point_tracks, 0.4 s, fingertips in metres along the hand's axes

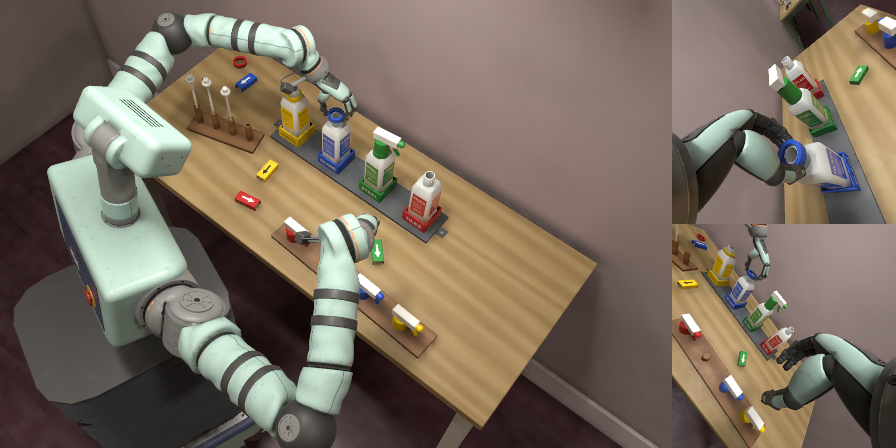R 46 43 1237, -1 52 85, 49 -74 46, 40, tips 12 13 105, 20 65 106, 6 66 105. L 1 -259 1555, -1 53 85, -97 -21 12, 33, tips 13 -15 104, 20 -61 105, 5 -61 105. Base. Camera 1385, 0 -52 -85
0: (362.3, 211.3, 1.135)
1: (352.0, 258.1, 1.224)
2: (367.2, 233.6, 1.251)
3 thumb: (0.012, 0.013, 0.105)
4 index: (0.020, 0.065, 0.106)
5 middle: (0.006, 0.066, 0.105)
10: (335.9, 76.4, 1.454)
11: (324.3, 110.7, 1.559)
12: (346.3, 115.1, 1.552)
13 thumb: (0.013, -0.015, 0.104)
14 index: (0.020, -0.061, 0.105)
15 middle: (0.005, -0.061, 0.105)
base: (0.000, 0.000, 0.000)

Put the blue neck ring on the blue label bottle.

0: (362.1, 211.3, 1.135)
1: (351.8, 258.2, 1.224)
2: (367.0, 233.7, 1.251)
3 thumb: (0.013, 0.012, 0.105)
10: (335.8, 83.4, 1.473)
11: (327.5, 117.5, 1.577)
12: (343.0, 120.7, 1.572)
13 thumb: (0.014, -0.026, 0.102)
14 index: (0.019, -0.057, 0.104)
15 middle: (0.005, -0.055, 0.104)
